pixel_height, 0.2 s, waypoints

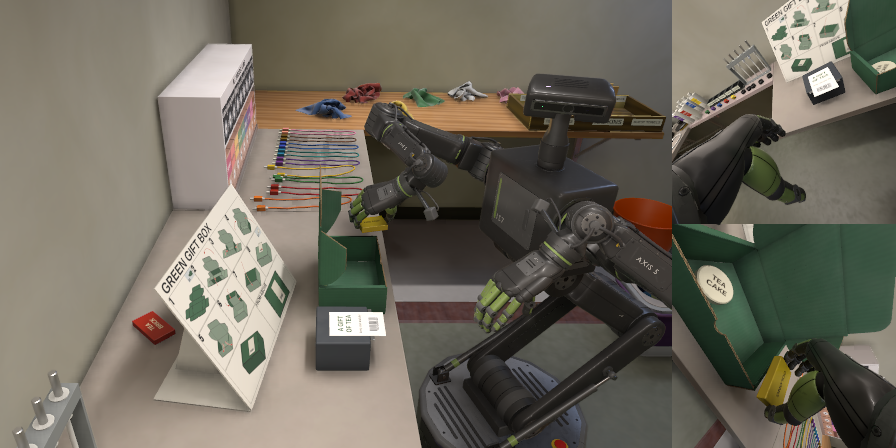R 104 679 1239, -14 84 52, -97 0 -26, 65, tips 15 5 124, 21 85 125, 4 86 125, -12 80 122, -28 90 109. L 319 625 797, -4 100 6, 95 2 30, 84, tips 15 3 125, 21 -96 126, 4 -96 125, -13 -96 122, -27 -94 108. Base. Camera 804, 1 49 87, 100 -2 0

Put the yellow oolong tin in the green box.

R367230125499514500485t501516500i500487499m501497500r500500500l500500500 L503312179500500500501t500501500m500500500r500500500l499497499 B500500500
